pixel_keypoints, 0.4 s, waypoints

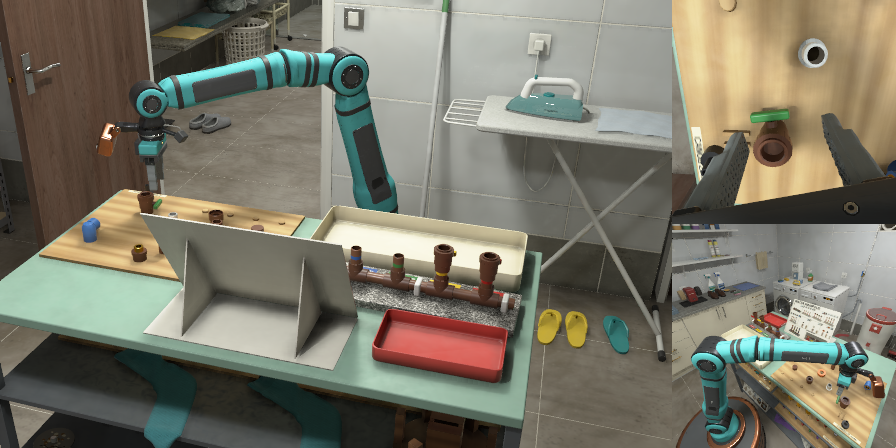R -479 -117 2042, -1 89 45, -2 45 -89, 62. Base. Camera 1811, 2 -89 -46

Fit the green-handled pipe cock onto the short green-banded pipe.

R304376515314429515304448515 B500500500
